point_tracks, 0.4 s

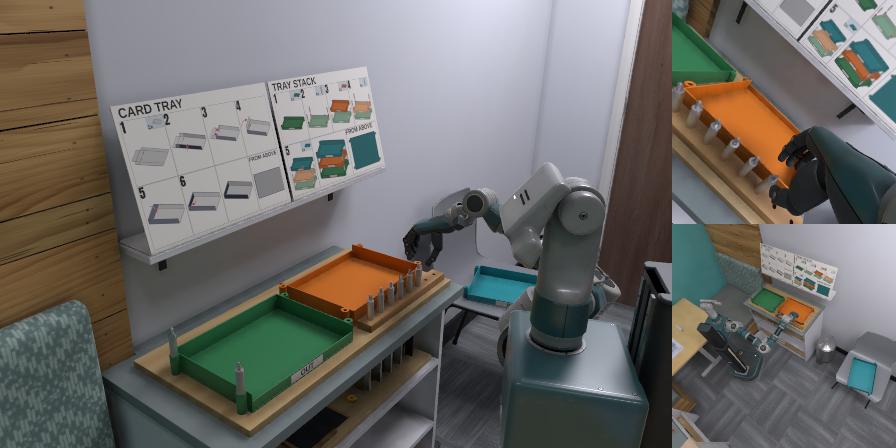R 218 89 1543, -18 88 44, -87 -35 34, 34, tips 14 22 124, 21 71 125, 4 72 125, -13 72 121, -27 74 109. Base. Camera 1566, 0 -93 -36
0: (430.1, 216.3, 1.490)
1: (428.4, 260.9, 1.534)
2: (409.2, 253.2, 1.552)
3: (0.014, 0.022, 0.124)
4: (0.021, 0.071, 0.125)
5: (0.004, 0.072, 0.125)
6: (-0.013, 0.072, 0.121)
7: (-0.027, 0.074, 0.109)
base: (0.000, 0.000, 0.000)

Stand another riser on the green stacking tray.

0: (430.0, 218.9, 1.492)
1: (427.3, 262.9, 1.537)
2: (410.1, 256.0, 1.554)
3: (0.015, 0.027, 0.124)
4: (0.021, 0.066, 0.125)
5: (0.004, 0.068, 0.125)
6: (-0.013, 0.068, 0.121)
7: (-0.027, 0.069, 0.109)
